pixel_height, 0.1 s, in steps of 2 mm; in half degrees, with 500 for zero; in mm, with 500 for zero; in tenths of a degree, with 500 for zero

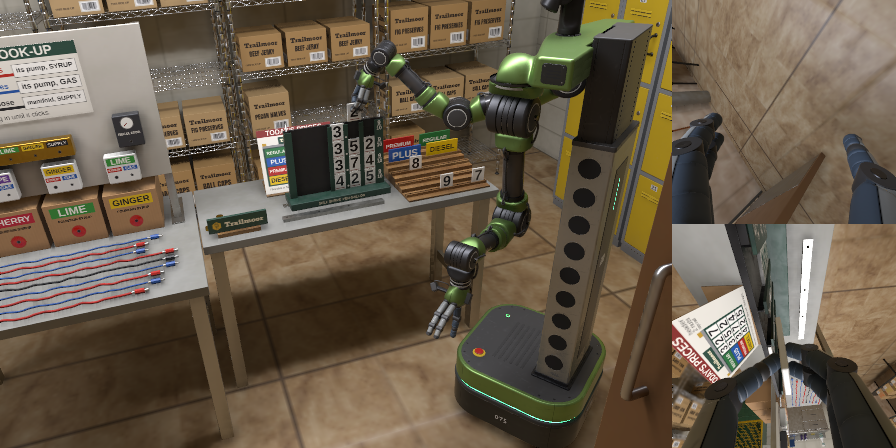R 35 651 2034, -40 90 -16, 31 -3 -95, 2, tips 0 -10 145, 12 8 147, -12 9 147. L 252 1067 1221, -38 81 -45, 52 59 62, 126, tips 0 75 145, 12 -74 147, -12 -74 147. Base. Camera 1760, -3 49 87, 100 6 0

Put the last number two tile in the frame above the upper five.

R353107554500500501498t500508497i500493498m500495497 L443331347 B500500500
